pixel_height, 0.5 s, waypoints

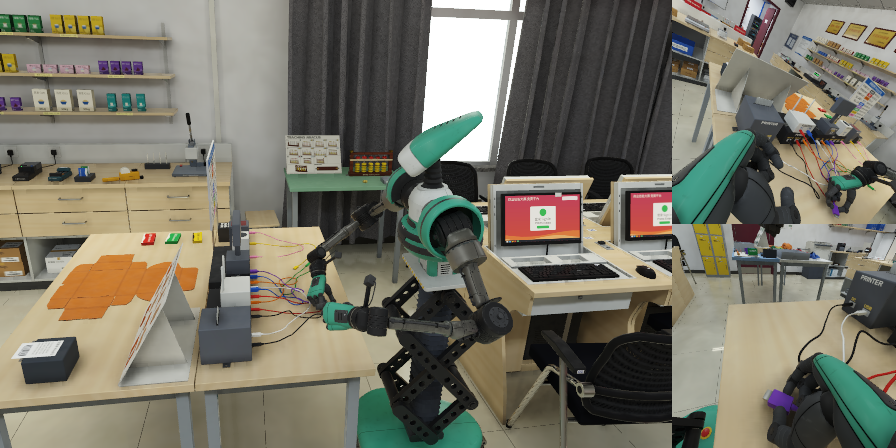R 10 928 1573, 47 86 -21, -40 0 -92, 7, tips 20 31 107, 18 62 109, 6 43 64, -10 41 57, -22 41 52. L 21 718 1240, 0 40 92, 100 -1 1, 14, tips 17 -27 107, 17 -67 108, 7 -43 75, -10 -41 66, -22 -39 60. Base. Camera 934, 1 35 94, 100 -3 0

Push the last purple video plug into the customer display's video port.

R326289082500522500493t502528480i507472478m500501499r499502498l500501499 L334305217499499500501t500500500i500500500m500500500r500500500l500500500 B500500500
